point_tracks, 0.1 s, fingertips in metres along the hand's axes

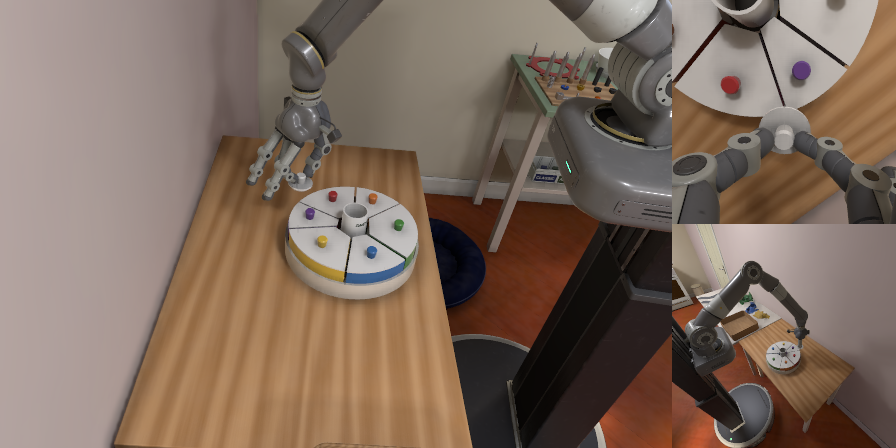R -77 -116 1132, -10 75 65, -77 36 -53, 17, tips 0 -21 176, 30 109 169, 0 19 178, -30 108 169. Camera 812, 9 -76 -65
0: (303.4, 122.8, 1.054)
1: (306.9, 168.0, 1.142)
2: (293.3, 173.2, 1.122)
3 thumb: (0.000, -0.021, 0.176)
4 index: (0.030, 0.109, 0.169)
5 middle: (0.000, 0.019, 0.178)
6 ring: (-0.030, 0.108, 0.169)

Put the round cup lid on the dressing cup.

0: (326.7, 128.0, 1.029)
1: (326.7, 175.1, 1.113)
2: (318.7, 178.3, 1.101)
3 thumb: (0.000, -0.019, 0.175)
4 index: (0.030, 0.108, 0.169)
5 middle: (0.000, 0.013, 0.176)
6 ring: (-0.030, 0.108, 0.170)
